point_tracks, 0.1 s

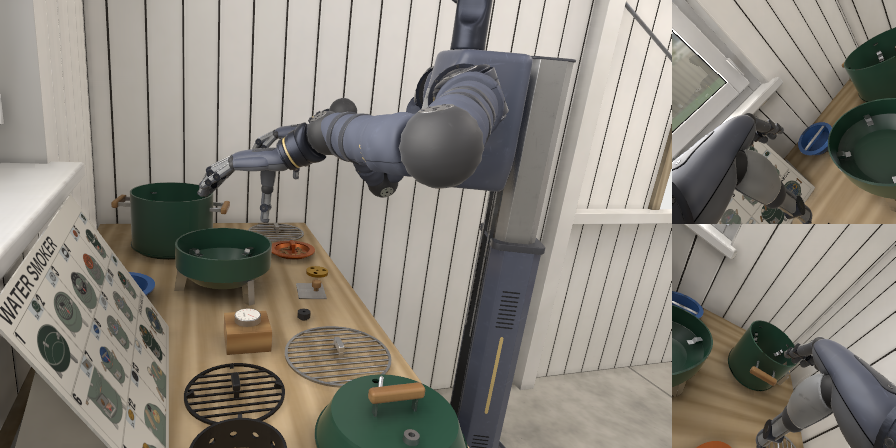R -157 -151 1285, -42 87 26, -91 -39 -15, 96, tips 15 -12 123, 21 106 124, 4 106 125, -13 107 122, -28 104 102. L -184 -40 923, -41 85 33, 89 45 -3, 96, tips 15 12 123, 21 -106 124, 4 -106 125, -13 -107 122, -28 -104 102. Base. Camera 1251, 8 -95 -30
0: (292.7, 122.1, 1.253)
1: (294.9, 173.8, 1.293)
2: (253.5, 155.6, 1.276)
3: (0.015, -0.012, 0.123)
4: (0.021, 0.106, 0.124)
5: (0.004, 0.106, 0.125)
6: (-0.013, 0.107, 0.122)
7: (-0.028, 0.104, 0.102)
10: (259.7, 143.5, 0.883)
11: (263.9, 215.4, 0.921)
12: (208.6, 187.6, 0.924)
13: (0.015, 0.012, 0.123)
14: (0.021, -0.106, 0.124)
15: (0.004, -0.106, 0.125)
16: (-0.013, -0.107, 0.122)
17: (-0.028, -0.104, 0.102)
base: (0.000, 0.000, 0.000)

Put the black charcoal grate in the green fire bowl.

0: (293.0, 122.0, 1.255)
1: (295.2, 173.7, 1.295)
2: (253.8, 155.4, 1.277)
10: (260.0, 142.9, 0.884)
11: (264.1, 214.9, 0.921)
12: (209.0, 187.1, 0.925)
base: (0.002, 0.000, 0.016)
